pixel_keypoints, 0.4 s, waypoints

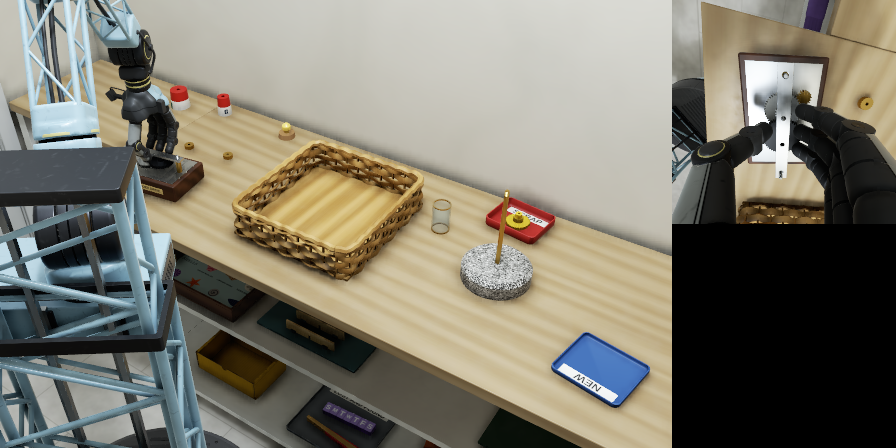R -462 -190 1907, 4 78 63, 45 -58 69, 27, tips 0 -28 175, 30 23 178, 0 23 178, -30 23 178. Base. Camera 1887, -2 -80 -60

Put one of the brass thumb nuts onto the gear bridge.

R307315494310386493323370496t500499501i500504500m500504500r500504500 B500500500
